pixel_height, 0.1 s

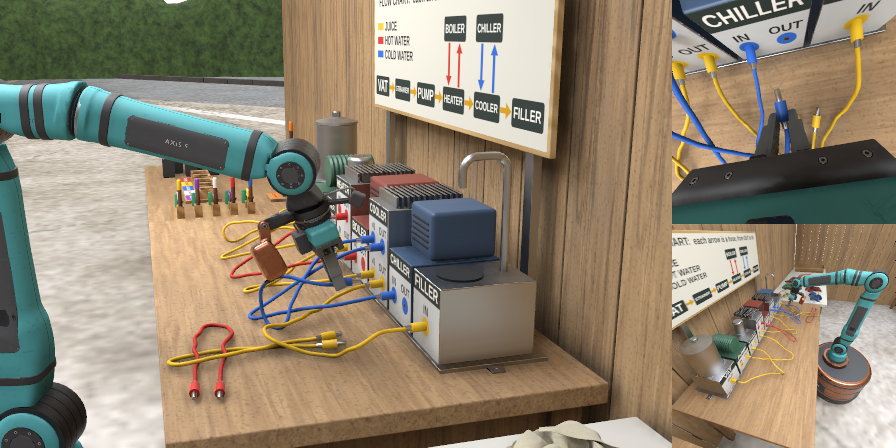R -3 431 1304, 32 94 10, 29 1 -96, 14. Base. Camera 536, 0 24 97, 100 1 0

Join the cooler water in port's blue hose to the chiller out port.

R364301068499505499486 B500500500
